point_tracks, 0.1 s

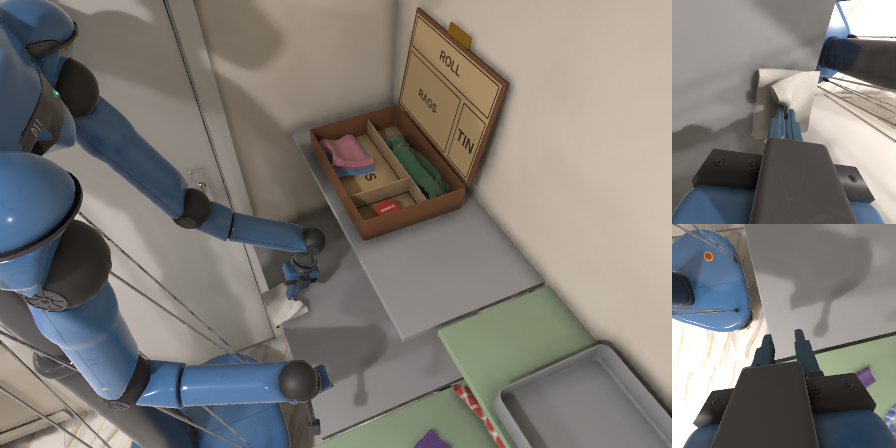R -49 386 1092, 11 38 92, 91 -42 6, 31. L -131 207 1364, -30 72 63, -89 3 -46, 3. Base. Camera 1196, -5 -65 -75
0: (305.6, 383.0, 0.982)
1: (304.5, 390.8, 1.091)
2: (324.0, 381.4, 1.094)
10: (300.9, 266.0, 1.289)
11: (286.9, 293.3, 1.358)
12: (294.3, 292.5, 1.369)
base: (0.000, 0.000, 0.000)

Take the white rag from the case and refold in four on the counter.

10: (301.3, 265.9, 1.289)
11: (287.8, 293.1, 1.359)
12: (294.1, 292.5, 1.369)
